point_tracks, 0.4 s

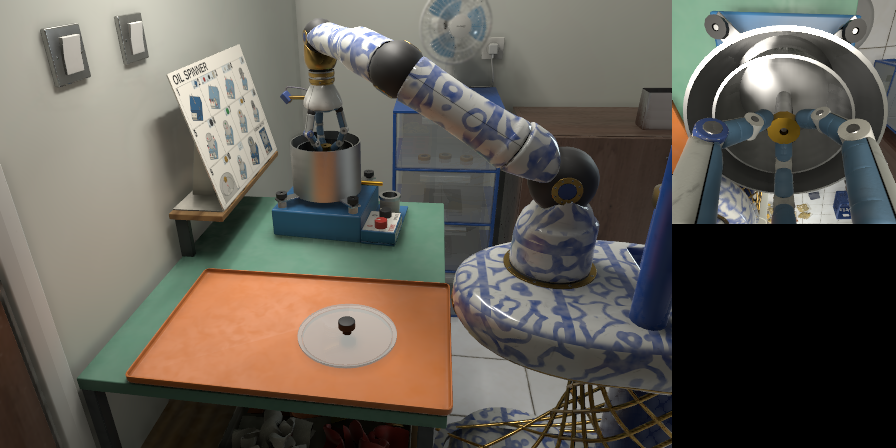R -26 -189 1272, 4 90 44, 69 -34 64, 25, tips 0 -20 146, 18 11 146, -18 10 147. Base. Camera 594, -4 -90 -44
0: (321.6, 94.6, 1.219)
1: (317.4, 146.9, 1.257)
2: (330.6, 142.3, 1.286)
3: (0.000, -0.020, 0.146)
4: (0.018, 0.011, 0.146)
5: (-0.018, 0.010, 0.147)
base: (0.000, 0.000, 0.000)

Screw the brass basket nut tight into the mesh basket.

0: (321.6, 94.8, 1.219)
1: (317.6, 144.6, 1.274)
2: (330.1, 144.8, 1.270)
3: (0.000, -0.009, 0.142)
4: (0.005, 0.004, 0.140)
5: (-0.004, 0.002, 0.140)
